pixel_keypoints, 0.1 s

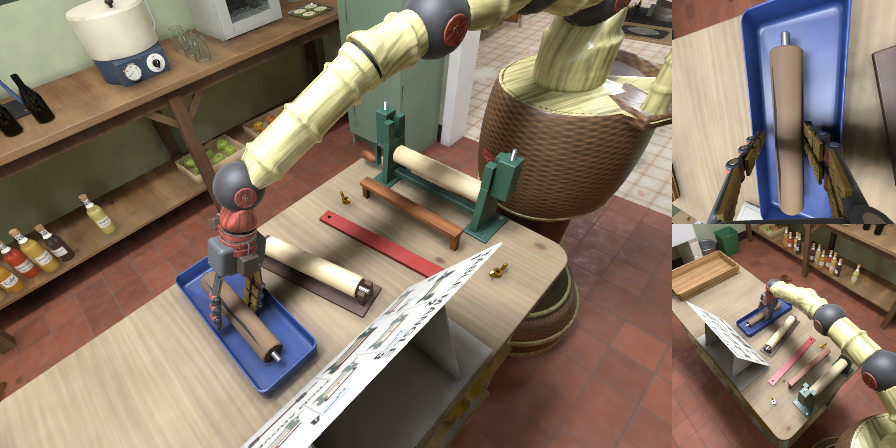R -201 175 734, -16 85 50, 72 -25 65, 62. Base. Camera 659, -12 -69 -71

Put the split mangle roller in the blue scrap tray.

R401556495378641493418614499 B500500500
